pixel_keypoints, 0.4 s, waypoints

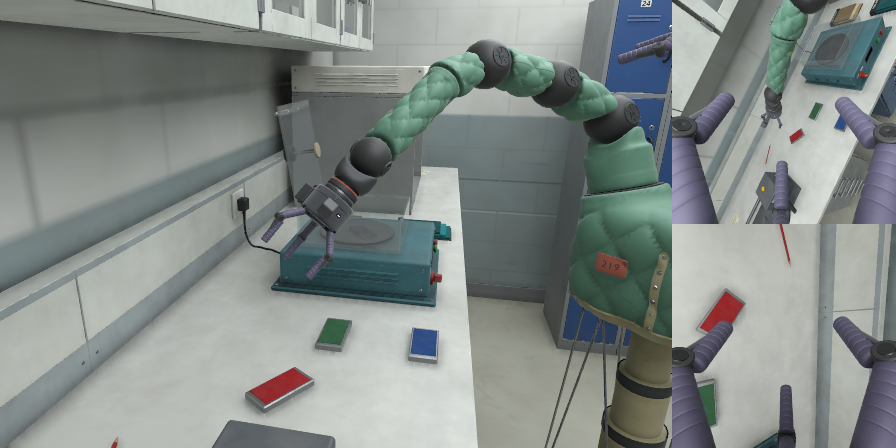R -92 63 887, -64 76 -9, -60 -57 -56, 102. L 413 -272 708, -67 13 73, 75 12 66, 102. Camera 585, 1 -95 -31

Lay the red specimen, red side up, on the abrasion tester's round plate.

R489501472470607469422551463 L874159501798239501767193501
